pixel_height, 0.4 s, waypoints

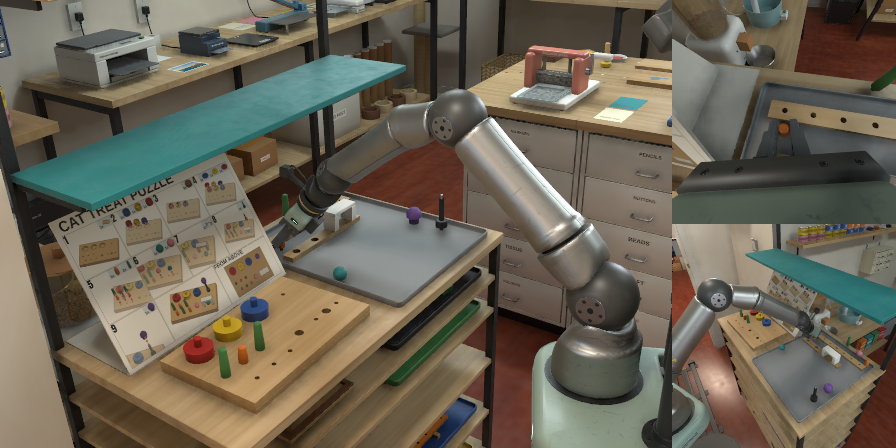R -168 798 1548, -59 76 25, 39 -1 92, 17. Base. Camera 832, -2 44 90, 100 5 0

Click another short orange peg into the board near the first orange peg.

R279235043500500500484 B500500500
